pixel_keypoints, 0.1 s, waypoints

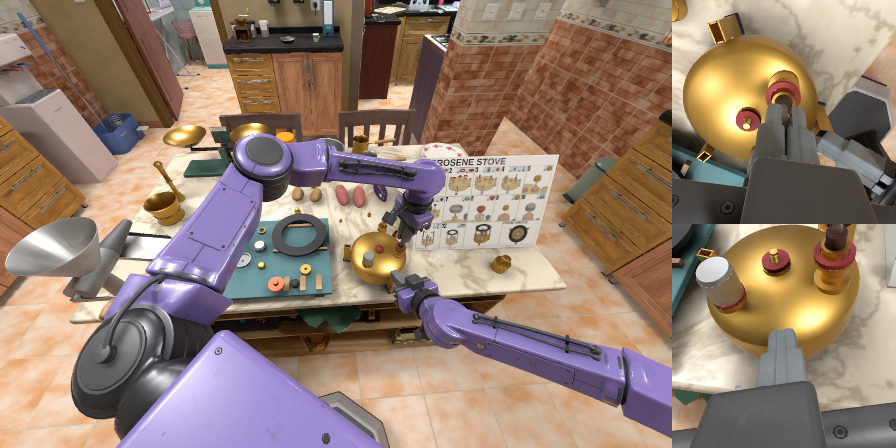R 167 147 679, -27 -25 93, 95 -25 21, 0. L 193 36 686, 0 65 76, 41 69 -60, 6. Base. Head 31 49. Camera 702, 0 -66 -75

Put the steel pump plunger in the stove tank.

R584610505 L577472504568520506565514499 B500500500 E499500
